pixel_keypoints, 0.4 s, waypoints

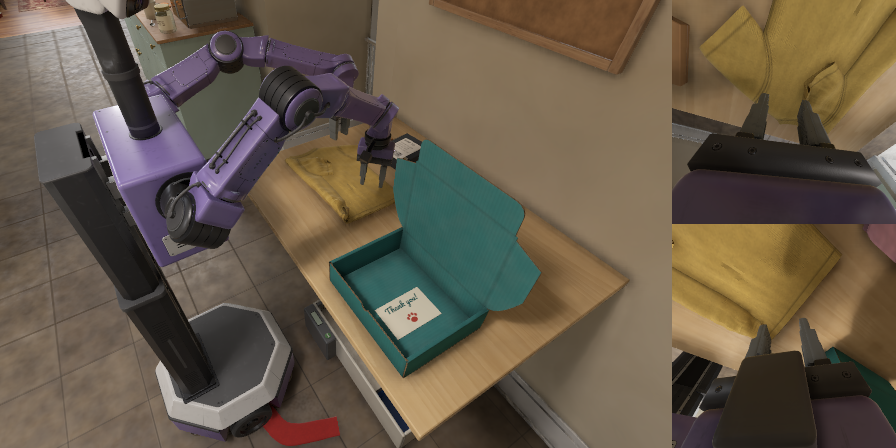R 104 -126 1102, -4 72 69, 97 18 -14, 43. L 10 -306 1284, -5 73 68, -69 47 -56, 42. Base. Camera 795, 0 -71 -71

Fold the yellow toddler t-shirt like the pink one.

R540380503525431503547436503 L505312503497368502509358502 B567500502
